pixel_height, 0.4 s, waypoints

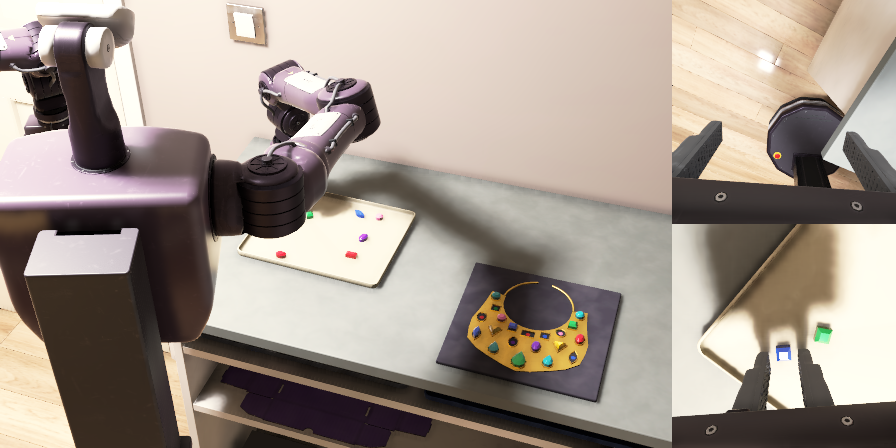R -130 1288 1687, 0 100 0, 44 0 -90, 25. L -544 1120 1567, 0 100 0, 100 0 0, 110. Base. Camera 1320, -2 63 78, 100 3 0

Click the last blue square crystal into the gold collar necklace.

R294202021 L068172200500500500500 B500500500
